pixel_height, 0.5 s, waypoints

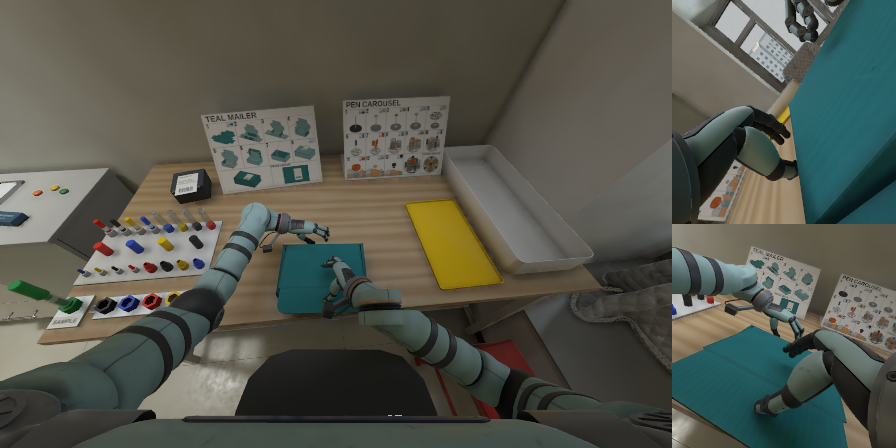R -25 535 236, -50 86 7, -3 -10 99, 77, tips 13 -3 104, 18 86 105, 4 88 105. L -55 603 410, 47 88 6, -88 47 -1, 36, tips 13 -15 104, 18 -63 105, 4 -64 105. Base. Head 0 49. Camera 664, 0 78 62, 100 0 0

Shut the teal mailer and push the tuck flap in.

R322293079518502500502t499499499i500502500m500500500 L316242063500502500501t500500500i500500500m500500500 B500500500
